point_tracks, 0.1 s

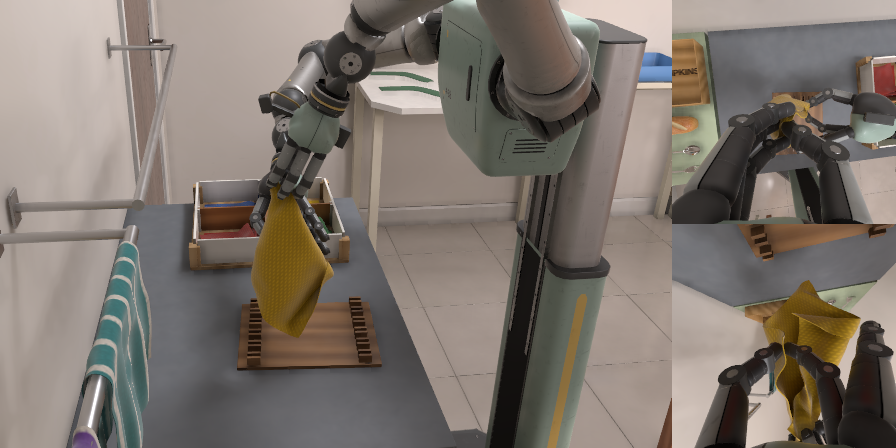R -108 28 1266, -9 85 -53, 100 7 -6, 0, tips 0 -10 146, 23 89 140, 0 6 148, -23 89 140. L -82 -61 1152, -44 79 42, 2 -46 89, 0, tips 0 6 143, 23 3 145, 0 -11 149, -23 2 145. Base. Camera 800, 3 -90 -44
0: (282.9, 183.4, 1.329)
1: (268.5, 238.4, 1.266)
2: (279.7, 239.2, 1.265)
3: (0.000, -0.010, 0.146)
4: (0.023, 0.089, 0.140)
5: (0.000, 0.006, 0.148)
6: (-0.023, 0.089, 0.140)
10: (316.1, 121.6, 1.101)
11: (284.9, 182.7, 1.161)
12: (283.8, 187.8, 1.143)
13: (0.000, 0.006, 0.143)
14: (0.023, 0.003, 0.145)
15: (0.000, -0.011, 0.149)
16: (-0.023, 0.002, 0.145)
base: (0.000, 0.000, 0.000)

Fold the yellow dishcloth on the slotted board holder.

0: (281.9, 175.7, 1.323)
1: (268.8, 232.7, 1.267)
2: (280.0, 233.4, 1.266)
3: (0.000, 0.002, 0.141)
5: (0.000, -0.012, 0.140)
10: (315.0, 124.2, 1.093)
11: (285.1, 184.8, 1.156)
12: (284.0, 190.4, 1.139)
13: (0.000, 0.001, 0.141)
15: (0.000, -0.001, 0.145)
16: (-0.023, 0.003, 0.145)
